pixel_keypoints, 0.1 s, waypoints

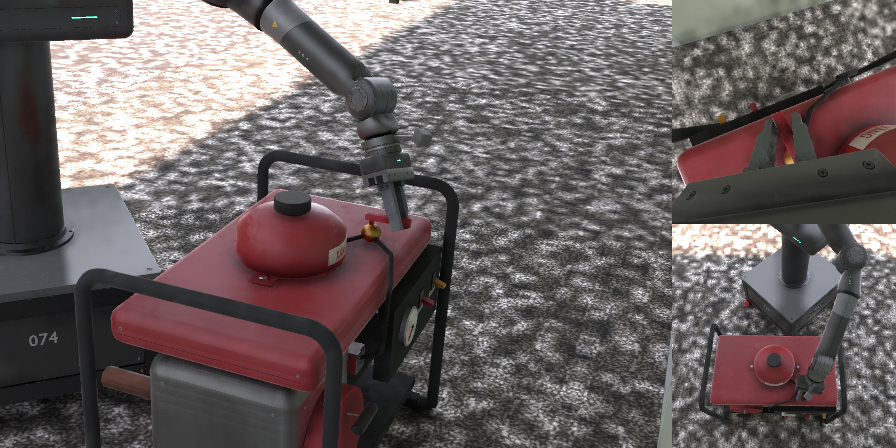R 111 -1 1565, 22 97 -2, -48 9 -87, 21. Camera 1103, 5 -92 -40

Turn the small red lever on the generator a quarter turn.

R544402497566501501550504489
